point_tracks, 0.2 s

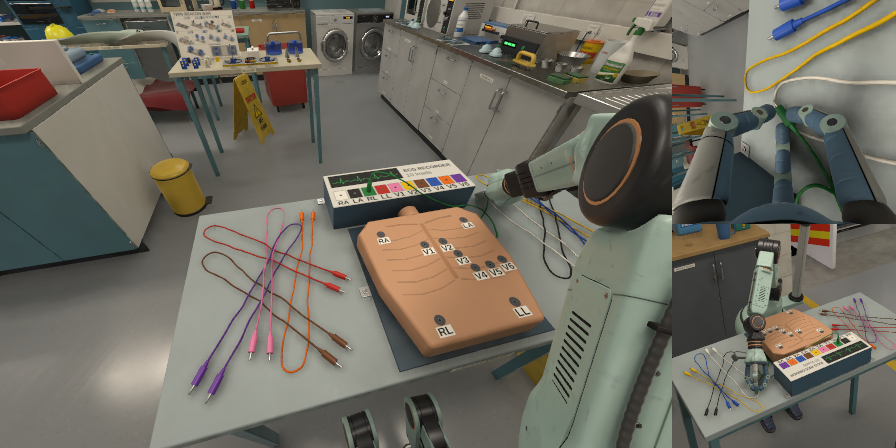R 457 -93 743, 19 1 98, -20 98 3, 15, tips 0 -20 146, 11 5 146, -13 6 146. Base. Head -13 46. Camera 484, 0 -70 -72
0: (508.1, 185.5, 0.626)
1: (489.8, 186.0, 0.743)
2: (487.2, 197.4, 0.744)
3: (0.000, -0.020, 0.146)
4: (0.011, 0.005, 0.146)
5: (-0.013, 0.006, 0.146)
base: (0.000, 0.000, 0.000)
head: (-0.225, 0.799)

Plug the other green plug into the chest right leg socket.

0: (509.3, 183.5, 0.621)
1: (490.1, 186.8, 0.739)
2: (488.6, 193.5, 0.739)
3: (0.000, -0.019, 0.147)
4: (0.006, 0.004, 0.144)
5: (-0.011, 0.008, 0.146)
head: (-0.223, 0.799)
